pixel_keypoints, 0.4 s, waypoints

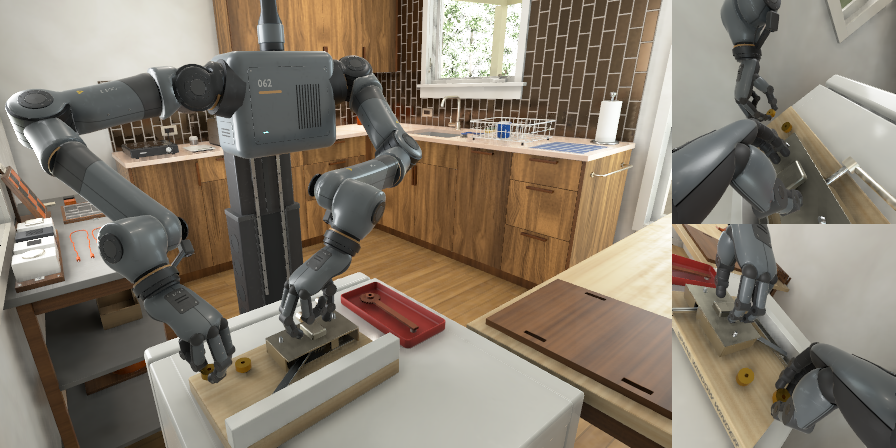R -194 218 626, 6 95 32, 86 12 -50, 17, tips 16 30 123, 25 62 124, 6 65 125, -13 41 60. L -44 169 714, 4 94 34, 81 -23 55, 48, tips 17 -14 124, 26 -79 125, 6 -79 125, -13 -40 66. Camera 482, -4 -94 -33

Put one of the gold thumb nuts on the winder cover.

R370571498375677484388677512t502516495i499493498m500491496r500501497 L481519503499605501470623505t500500500i500500500m500500500r500500499
